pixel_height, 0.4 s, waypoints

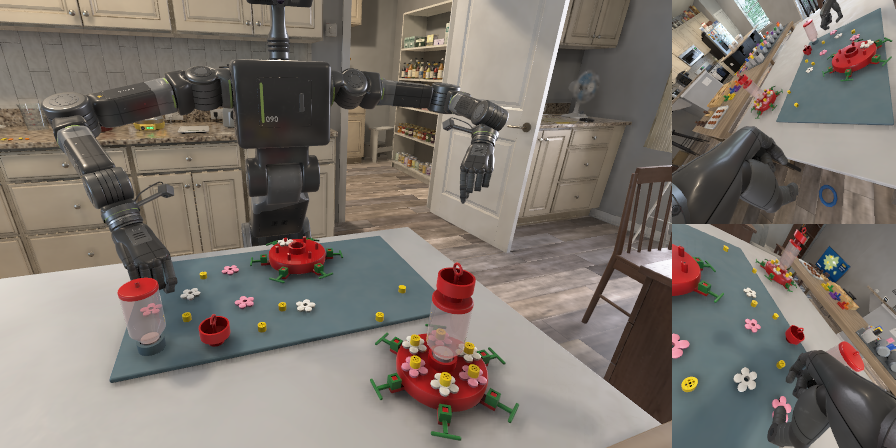R -347 409 607, 0 100 0, 77 0 -63, 21, tips 17 22 106, 17 72 107, 6 44 74, -10 40 66, -21 39 60. L 349 297 898, -1 100 0, 46 1 89, 16, tips 15 -25 125, 15 -69 125, 6 -43 74, -10 -41 65, -22 -39 60. Base. Camera 462, 1 39 92, 100 -2 0

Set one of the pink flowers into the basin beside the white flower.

R143305031499517500500t499500500m500500499r500500500l500500500 L464195165500500500499t500500500i499500500m500500500r500500500l501500499 B500500500
